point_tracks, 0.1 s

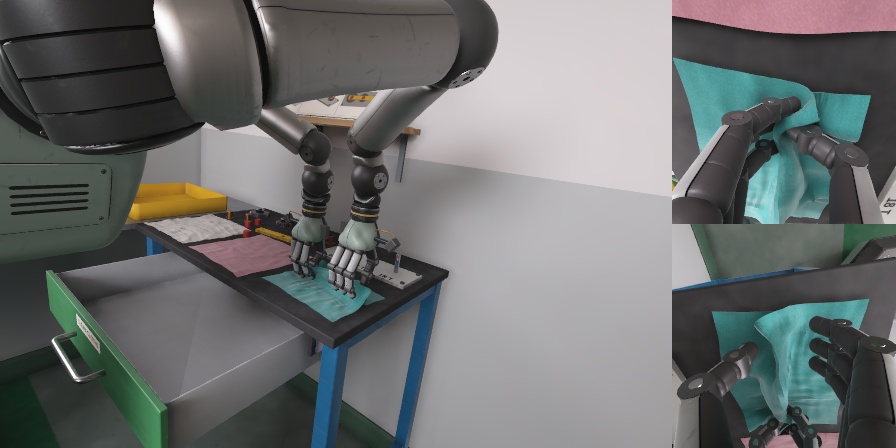R 41 131 761, -12 96 25, -68 10 -73, 50, tips 0 -35 145, 23 33 147, 0 33 147, -23 33 147. L -74 119 878, -13 96 25, 69 -9 72, 5, tips 0 9 141, 23 6 144, 0 -13 146, -23 -1 144. Base. Camera 1153, 11 -96 -25
0: (361.2, 230.3, 0.731)
1: (363.7, 279.0, 0.786)
2: (343.3, 286.2, 0.735)
3: (0.000, -0.035, 0.145)
4: (0.023, 0.033, 0.147)
5: (0.000, 0.033, 0.147)
6: (-0.023, 0.033, 0.147)
10: (311.4, 224.5, 0.849)
11: (309.6, 268.9, 0.887)
12: (302.3, 270.7, 0.869)
13: (0.000, 0.009, 0.141)
14: (0.023, 0.006, 0.144)
15: (0.000, -0.013, 0.146)
16: (-0.023, -0.001, 0.144)
base: (0.000, 0.000, 0.000)

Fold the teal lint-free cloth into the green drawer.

0: (360.6, 237.1, 0.736)
1: (363.0, 285.1, 0.791)
2: (342.8, 292.6, 0.740)
3: (0.000, -0.034, 0.145)
4: (0.023, 0.033, 0.146)
10: (311.7, 226.2, 0.851)
11: (309.6, 270.5, 0.889)
12: (303.7, 272.1, 0.874)
13: (0.000, 0.008, 0.141)
14: (0.023, 0.007, 0.143)
15: (0.000, -0.003, 0.144)
16: (-0.023, 0.001, 0.143)
